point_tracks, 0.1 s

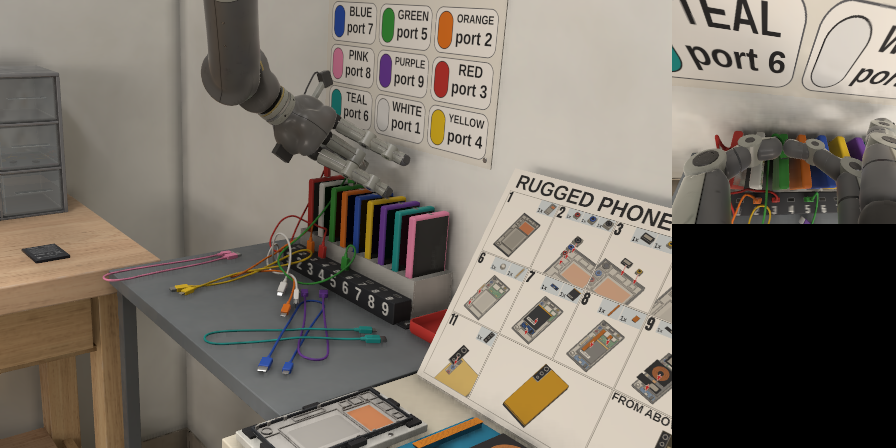R 32 -96 1315, 67 49 56, 56 17 -81, 0, tips 0 -14 157, 30 115 165, 0 9 158, -30 117 163. Base. Camera 473, 4 -96 -29
0: (305.6, 128.9, 1.248)
1: (350.1, 166.9, 1.323)
2: (356.8, 168.2, 1.307)
3: (0.000, -0.014, 0.157)
4: (0.030, 0.115, 0.165)
5: (0.000, 0.009, 0.158)
6: (-0.030, 0.117, 0.163)
base: (0.000, 0.000, 0.000)

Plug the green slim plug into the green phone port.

0: (304.5, 137.8, 1.246)
1: (348.5, 176.2, 1.321)
2: (355.5, 177.7, 1.304)
4: (0.030, 0.120, 0.161)
5: (0.000, 0.010, 0.159)
